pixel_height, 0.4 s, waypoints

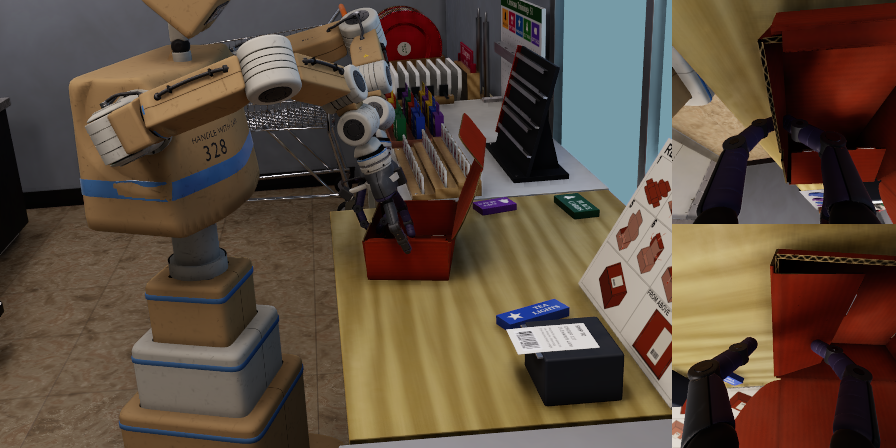R 95 587 1520, 34 94 -6, 18 0 98, 63, tips 0 -40 146, 0 40 147. L 40 616 1666, -7 94 -34, 98 0 -21, 0, tips 0 4 144, 0 -8 146. Base. Camera 669, -2 34 94, 100 7 0

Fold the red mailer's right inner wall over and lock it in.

R410251059497501485496i500496500 L376228050500500500501t500473482i500542468 B500500500
